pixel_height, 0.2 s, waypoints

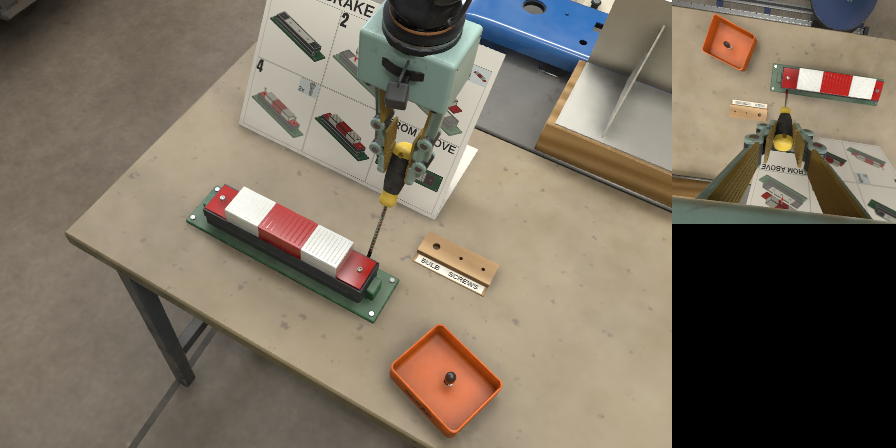R 114 685 565, 2 100 2, -86 1 50, 31. Camera 890, 2 83 55, 100 -3 0

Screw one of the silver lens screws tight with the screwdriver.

R391168215497499502491
